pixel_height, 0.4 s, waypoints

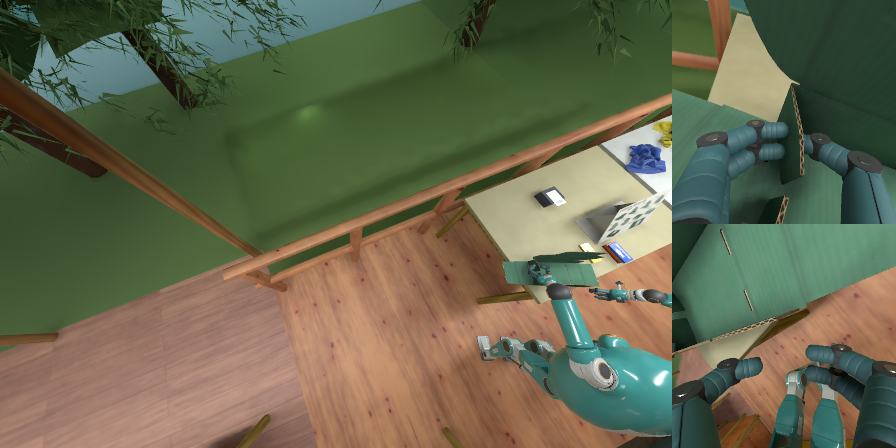R 1503 1567 137, -45 88 15, 82 47 -32, 41, tips 0 -30 130, 12 29 130, -12 29 130. L 1224 1579 318, -4 49 87, 96 -22 17, 0, tips 0 12 129, 12 -4 130, -12 -6 129. Base. Camera 1616, -6 92 38, 100 7 0

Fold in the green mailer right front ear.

R581279038501472504501t500500500i500500500m500500500 L531265025506499501499t500488493i500508495m500512495 B500500500
